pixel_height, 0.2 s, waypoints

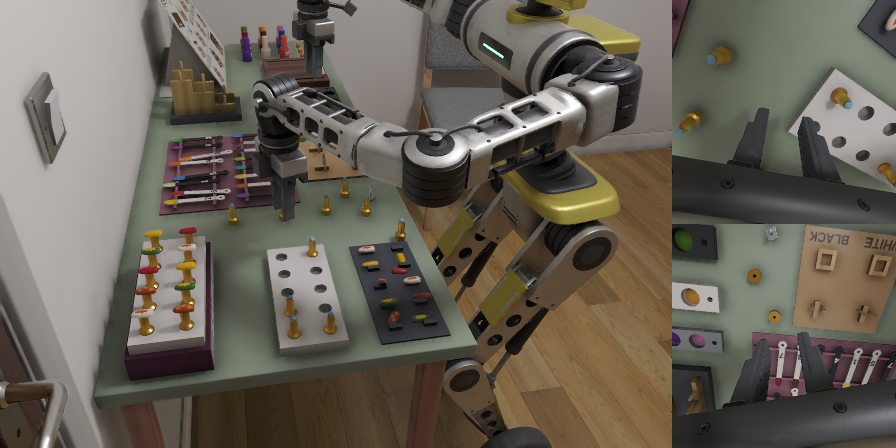R -48 454 1263, -1 100 0, 49 0 -87, 27. L -88 551 837, 1 100 0, 49 -1 -87, 30. Base. Camera 636, 0 57 82, 100 -1 0

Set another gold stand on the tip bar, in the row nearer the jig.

R313069182 L282191084500500500500 B500500500
